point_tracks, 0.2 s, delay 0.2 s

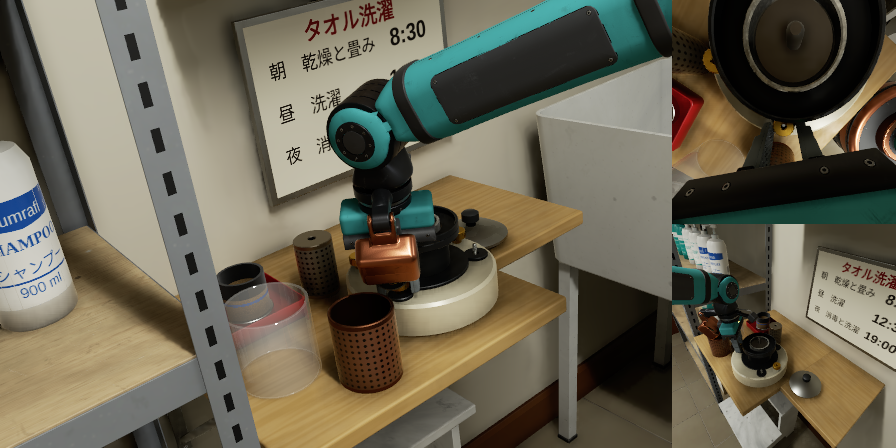R 80 75 912, 17 84 52, 98 -11 -15, 31. Camera 518, -16 -90 -40
0: (384.3, 202.1, 0.850)
1: (377.0, 283.4, 0.916)
2: (416.7, 279.5, 0.908)

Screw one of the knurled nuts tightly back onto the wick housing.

0: (391.6, 200.6, 0.851)
1: (385.6, 285.0, 0.909)
2: (411.5, 277.0, 0.917)
